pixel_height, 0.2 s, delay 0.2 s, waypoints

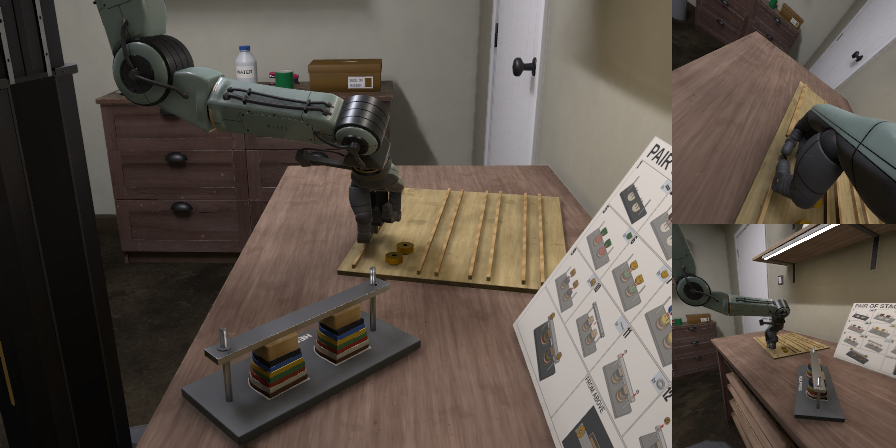R 50 433 1074, 0 100 0, 28 0 96, 2, tips 22 39 129, 24 68 131, 8 52 86, -13 48 77. Base. Camera 452, -1 35 94, 100 2 0

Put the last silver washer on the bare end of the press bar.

R369234028500500500498t500501500i500499500m499500502r500500501 B500500501
